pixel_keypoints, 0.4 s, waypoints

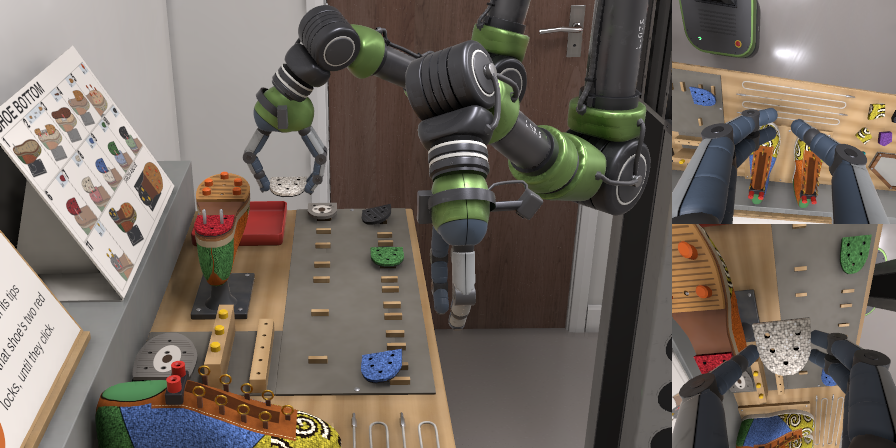R -76 -66 1384, 2 91 42, 100 -2 -1, 53, tips 0 -35 145, 12 35 147, -12 34 147. L 126 88 940, 2 91 41, 4 41 -91, 15, tips 0 17 146, 12 -16 146, -12 -16 146. Base. Camera 710, -1 -91 -41

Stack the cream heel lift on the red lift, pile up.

R379344469366457469404457470t500504499i500496499m500497500 L622467500620637498614609502t500500500i500500500m500500500
